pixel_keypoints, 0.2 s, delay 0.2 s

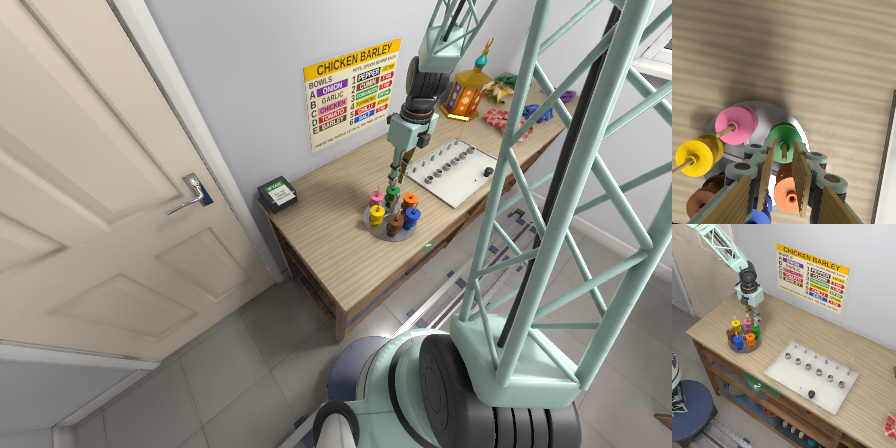R 224 -167 829, 0 58 81, 78 -51 36, 22. Base. Camera 735, 0 -58 -81

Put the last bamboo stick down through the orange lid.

R576364462563413467571406467 B500500500
